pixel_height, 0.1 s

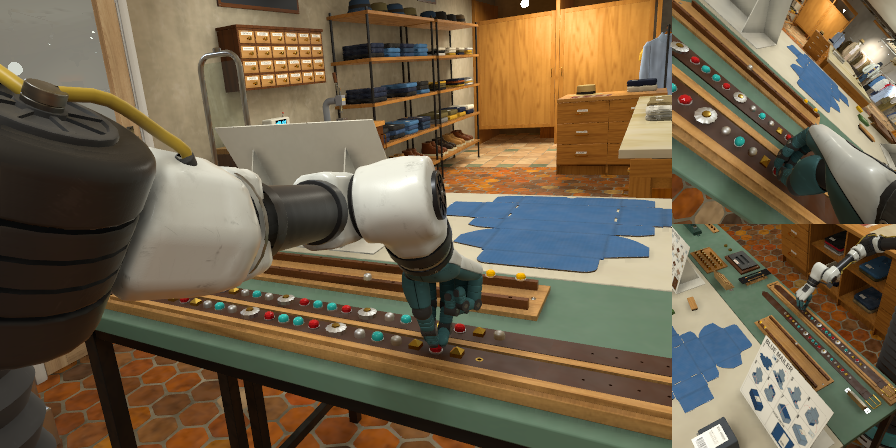R 87 302 548, 2 100 0, 46 -1 89, 0, tips 15 46 122, 23 54 124, 6 50 123, -10 41 61, -21 40 55. Base. Camera 343, -3 27 96, 100 10 0

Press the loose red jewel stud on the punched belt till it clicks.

R432352021500501502500t500502500i500500501m500499500r500501498l500500498 B500500500
